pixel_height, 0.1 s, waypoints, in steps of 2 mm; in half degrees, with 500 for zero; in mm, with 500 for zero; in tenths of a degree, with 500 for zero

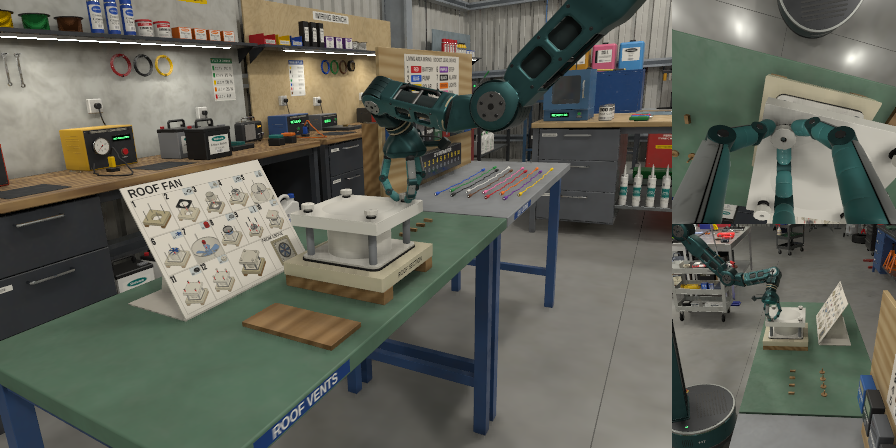R 149 246 1152, 0 100 0, -77 0 -64, 23, tips 0 -20 151, 16 9 151, -17 10 151. Base. Camera 1233, -2 26 97, 100 6 0

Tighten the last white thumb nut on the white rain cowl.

R405194494500521500487t500503498i496498498m504498498 B500500500
